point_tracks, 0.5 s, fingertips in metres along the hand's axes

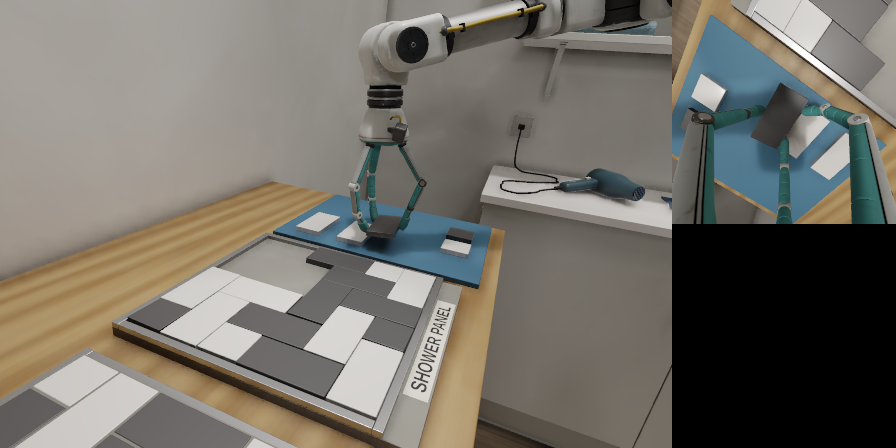R 82 -4 739, 0 94 33, -95 -11 31, 62, tips 0 -39 199, 32 19 199, -30 19 200. Base. Camera 303, 8 -93 -36
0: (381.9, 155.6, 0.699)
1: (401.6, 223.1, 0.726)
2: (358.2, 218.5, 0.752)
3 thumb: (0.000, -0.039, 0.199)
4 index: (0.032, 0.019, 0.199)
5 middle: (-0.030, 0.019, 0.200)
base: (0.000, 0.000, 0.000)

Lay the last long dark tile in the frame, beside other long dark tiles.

0: (315.9, 166.9, 0.588)
1: (342.7, 245.1, 0.610)
2: (303.7, 242.4, 0.635)
3 thumb: (0.000, -0.033, 0.199)
4 index: (0.030, 0.014, 0.199)
5 middle: (-0.028, 0.013, 0.199)
